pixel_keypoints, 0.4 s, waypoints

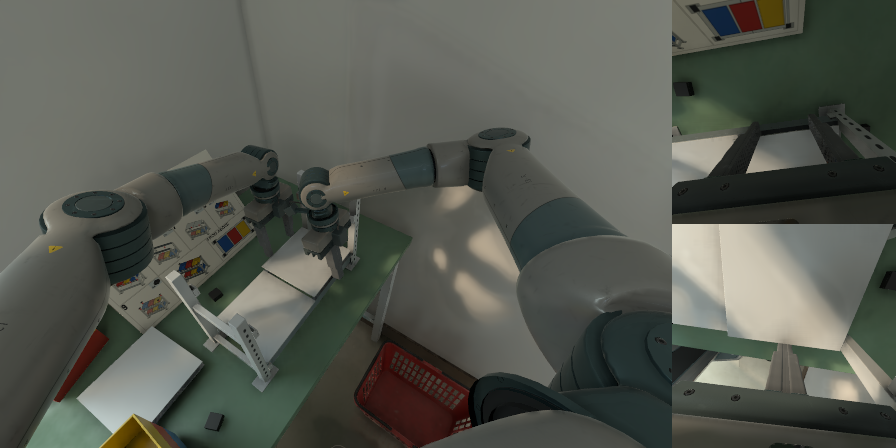R 4 127 745, 17 77 61, 54 -59 60, 0. L -161 53 819, 5 73 68, 53 -59 60, 81. Base. Head -26 45. Camera 700, 0 -71 -71

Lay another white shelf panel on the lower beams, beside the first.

R492522516498574517502566516 L439483512458516506437546513 B500500500
